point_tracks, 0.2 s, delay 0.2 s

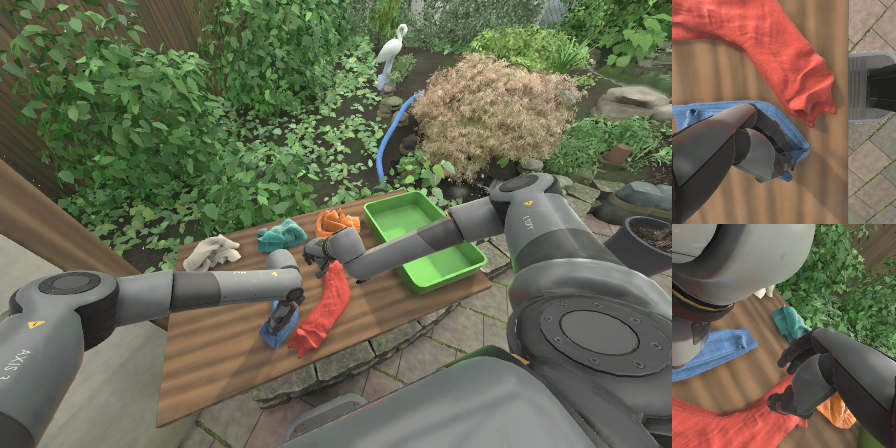R -61 134 724, 0 69 73, -70 -52 49, 40, tips 17 19 124, 26 75 125, 6 75 125, -15 75 121. L -184 310 662, -48 88 -3, -33 -22 -92, 0, tips 17 -42 121, 24 -57 124, 6 -57 123, -13 -54 121. Base. Camera 746, 0 -68 -73
0: (313.7, 241.2, 0.637)
1: (322.4, 270.2, 0.710)
2: (310.2, 258.9, 0.739)
3: (0.017, 0.019, 0.124)
4: (0.026, 0.075, 0.125)
5: (0.006, 0.075, 0.125)
6: (-0.015, 0.075, 0.121)
10: (292.5, 291.7, 0.666)
11: (270.9, 328.5, 0.653)
12: (274.9, 327.1, 0.671)
13: (0.017, -0.042, 0.121)
14: (0.024, -0.057, 0.124)
15: (0.006, -0.057, 0.123)
16: (-0.013, -0.054, 0.121)
base: (0.000, 0.000, 0.000)

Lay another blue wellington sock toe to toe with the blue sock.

0: (313.5, 241.3, 0.637)
1: (322.3, 270.4, 0.709)
2: (310.1, 258.9, 0.739)
10: (291.7, 291.5, 0.661)
11: (271.5, 328.0, 0.656)
12: (275.6, 326.2, 0.674)
13: (0.018, -0.048, 0.119)
14: (0.024, -0.052, 0.122)
15: (0.006, -0.056, 0.123)
